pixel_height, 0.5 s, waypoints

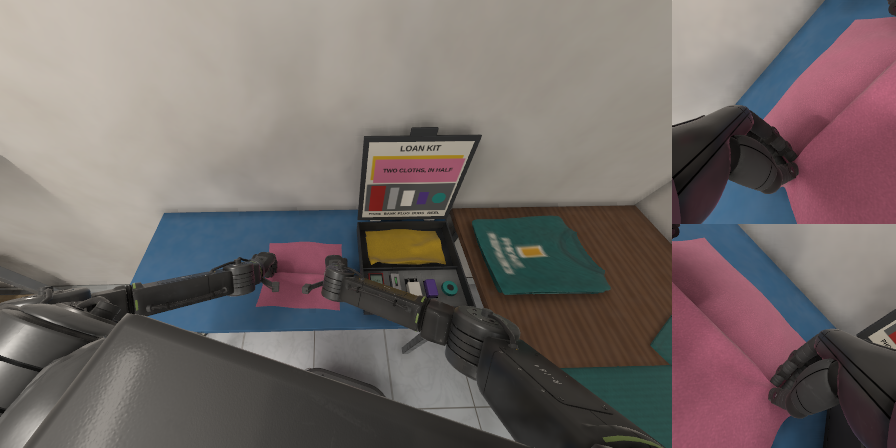R -13 724 321, 0 100 1, -5 -1 100, 0, tips 13 32 103, 18 44 105, 3 45 105, -10 40 102, -23 41 92. L -198 724 330, 0 100 1, -14 1 -99, 0, tips 13 -34 103, 18 -45 105, 3 -45 104, -11 -41 102, -23 -42 92. Base. Head 16 54. Camera 746, 0 82 58, 100 0 0

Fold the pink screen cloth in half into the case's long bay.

R331272032501500500500t500506498i500496498m500498499r500502500l500501500 L271270033500501500500t500495498i500505498m500501500r500500500l500501500 B500499499
